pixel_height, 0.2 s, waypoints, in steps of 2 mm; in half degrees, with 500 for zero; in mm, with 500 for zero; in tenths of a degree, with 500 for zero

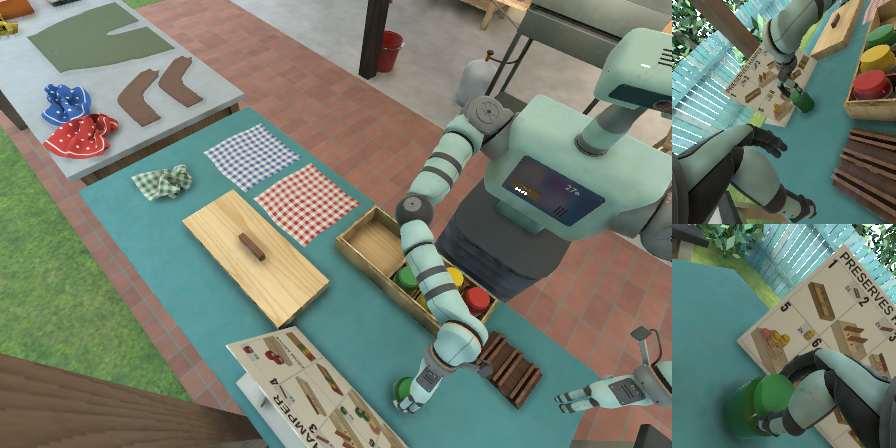R 228 778 73, 0 100 -1, -68 0 -74, 48, tips 13 8 105, 19 68 105, 3 70 105. L 529 679 63, 0 100 1, 95 0 32, 66, tips 13 0 104, 18 -78 105, 4 -78 105. Base. Camera 1646, 6 83 55, 100 -7 0

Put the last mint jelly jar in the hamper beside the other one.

R416390444500499500485t503539488i499473493m501485496 L576394484500500500501i500500500m500500500 B500500500
